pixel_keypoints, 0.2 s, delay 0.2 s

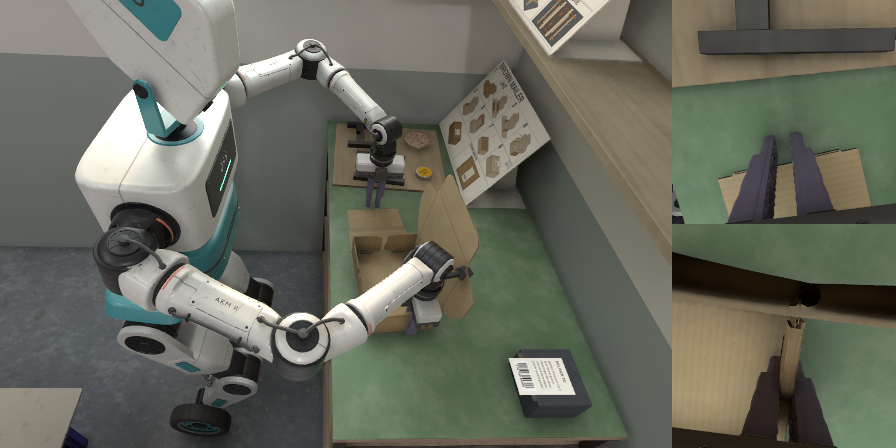R 174 240 980, -3 66 75, 10 75 -65, 9. L 110 -65 1247, -7 66 75, 100 4 6, 15. Base. Camera 897, 6 -66 -75

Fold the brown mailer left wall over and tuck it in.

R582616512570649508572661513 L542428494544473495530473494 B500500500
